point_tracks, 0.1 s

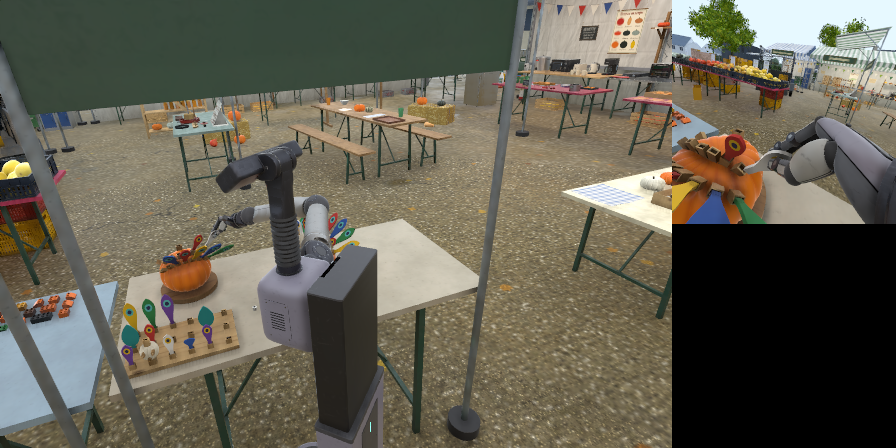R -501 40 1596, -64 75 17, -48 -57 67, 0, tips 12 30 104, 20 41 105, 5 42 105, -9 36 47. Base. Camera 936, -5 -90 -43
0: (230.3, 210.8, 1.576)
1: (213.4, 234.3, 1.589)
2: (212.1, 231.4, 1.603)
3: (0.012, 0.030, 0.104)
4: (0.020, 0.041, 0.105)
5: (0.005, 0.042, 0.105)
6: (-0.009, 0.036, 0.047)
base: (0.000, 0.000, 0.000)

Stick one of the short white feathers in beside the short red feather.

0: (229.4, 211.8, 1.575)
1: (212.3, 235.0, 1.589)
2: (211.1, 232.1, 1.603)
3: (0.017, 0.061, 0.087)
4: (0.014, 0.025, 0.097)
5: (0.003, 0.027, 0.095)
